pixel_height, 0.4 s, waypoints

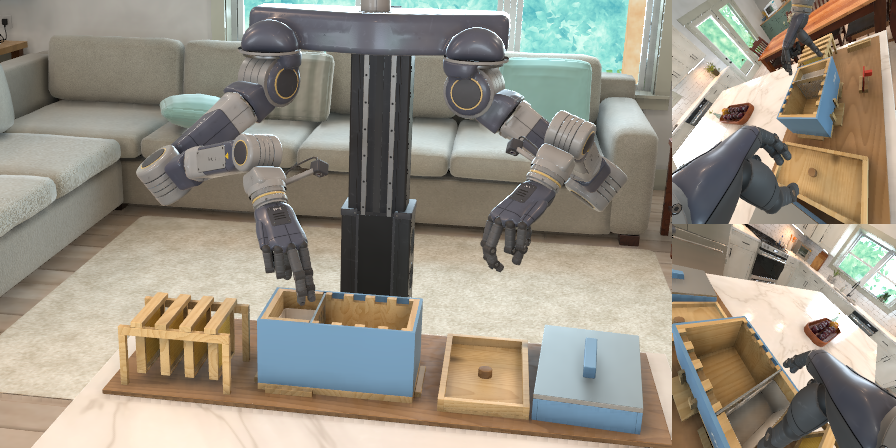R -58 615 1550, 11 99 0, 31 -4 -95, 96, tips 15 -12 123, 24 105 125, 6 105 125, -10 40 66, -21 39 59. L 299 578 1580, 0 100 0, 82 0 57, 32, tips 15 -23 124, 24 -70 125, 7 -71 125, -10 -40 66, -22 -39 60. Base. Camera 792, 0 31 95, 100 -1 0

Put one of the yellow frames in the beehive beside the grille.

R286283178499486501472t500515501i500480501m500479500r500500500l500500501 L506259214t500500500i500500500m500500500r500500500l500500500 B500500500
